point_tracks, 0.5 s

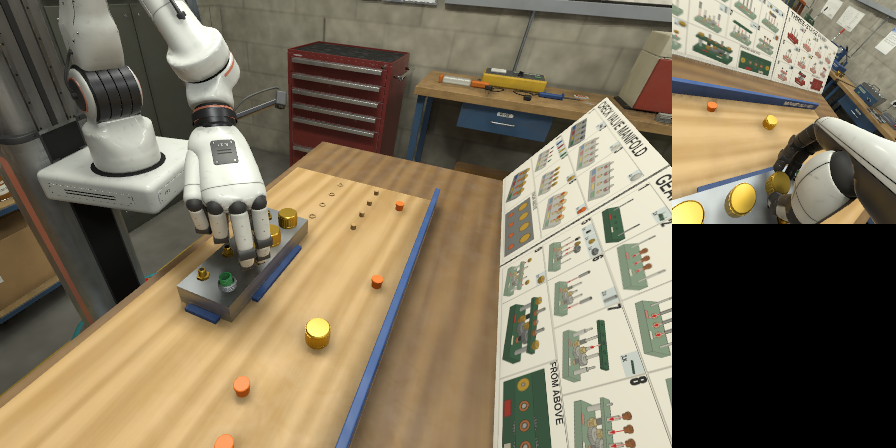R -146 37 576, -6 81 58, 36 56 -75, 30, tips 22 41 177, 34 92 178, 9 92 178, -14 60 80, -31 59 72. Base. Camera 454, 6 -81 -58
0: (241.1, 182.1, 0.506)
1: (245.7, 236.5, 0.594)
2: (250.8, 254.4, 0.557)
3: (0.022, 0.041, 0.177)
4: (0.034, 0.092, 0.178)
5: (0.009, 0.092, 0.178)
6: (-0.014, 0.060, 0.080)
7: (-0.031, 0.059, 0.072)
base: (0.000, 0.000, 0.000)

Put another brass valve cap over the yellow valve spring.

0: (242.4, 181.9, 0.507)
1: (255.0, 239.7, 0.589)
2: (242.2, 251.1, 0.562)
3: (0.022, 0.056, 0.173)
4: (0.033, 0.085, 0.176)
5: (0.009, 0.085, 0.176)
6: (-0.015, 0.060, 0.080)
7: (-0.030, 0.059, 0.072)
